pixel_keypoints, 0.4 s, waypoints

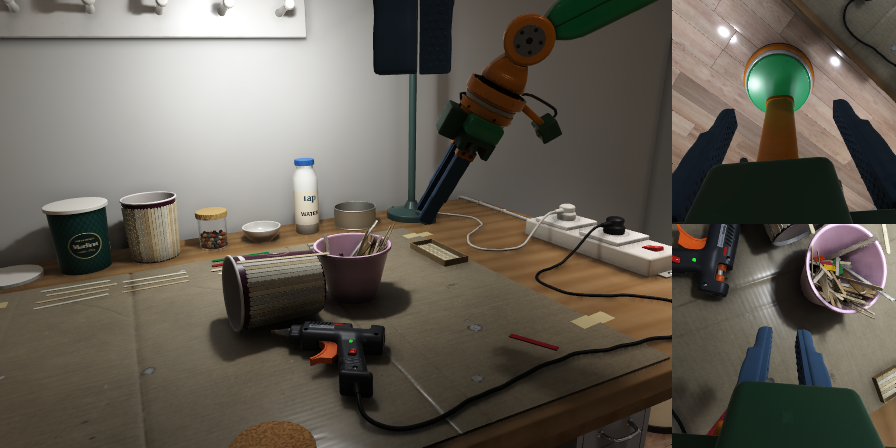R 119 -20 647, -39 79 48, 7 -49 87, 19. L 42 -88 251, 3 96 28, 36 -27 89, 80. Camera 1089, -3 -96 -28

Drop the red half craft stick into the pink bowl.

R679402475652548462656531463 L584053499599243500555231500
